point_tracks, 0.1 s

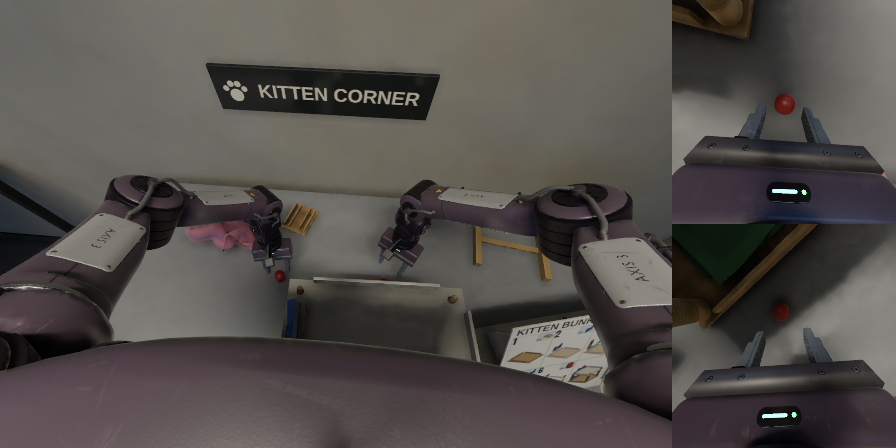R 167 125 828, -12 65 75, -80 -51 32, 55. L -185 144 876, 2 71 70, -100 7 -4, 52. Base. Camera 878, 0 -52 -85
0: (402.1, 240.2, 0.738)
1: (400.9, 271.1, 0.816)
2: (379.6, 257.3, 0.840)
10: (270.3, 243.2, 0.792)
11: (266.0, 268.7, 0.874)
12: (288.5, 267.0, 0.877)
base: (0.000, 0.000, 0.000)

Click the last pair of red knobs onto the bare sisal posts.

0: (399.5, 246.4, 0.753)
1: (398.6, 276.2, 0.831)
2: (377.8, 262.4, 0.855)
10: (270.8, 245.2, 0.799)
11: (266.5, 270.3, 0.882)
12: (288.9, 268.5, 0.885)
